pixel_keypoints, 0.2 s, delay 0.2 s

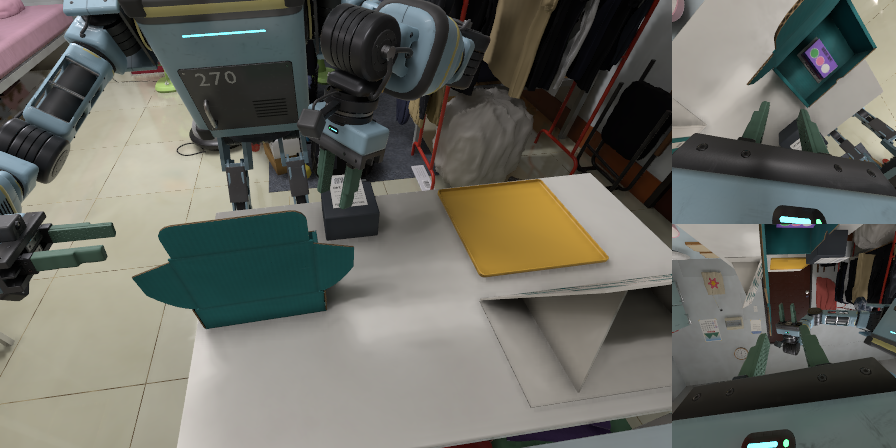R -319 24 459, 96 -11 27, -28 -55 78, 43. L -1 -49 523, -14 77 62, -68 -53 51, 40. Base. Camera 586, -3 -69 -72

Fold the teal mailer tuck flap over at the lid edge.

R164555513254567471270508466 L566392447516469460528515432 B500500500
